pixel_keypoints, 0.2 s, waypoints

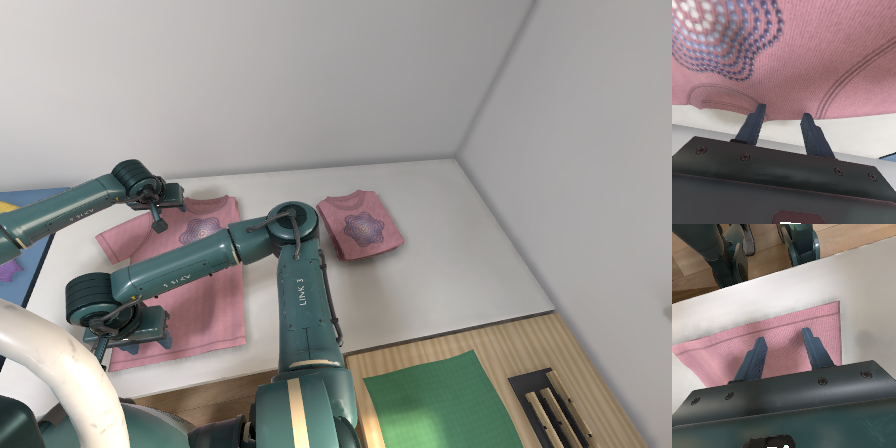R -363 237 602, -8 62 78, -98 10 -18, 50. L -438 -42 814, -17 23 96, -98 10 -20, 50. Base. Camera 1444, 10 -61 -78

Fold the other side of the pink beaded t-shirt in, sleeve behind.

R286650503333678503295687503 L317454505321478504349474505
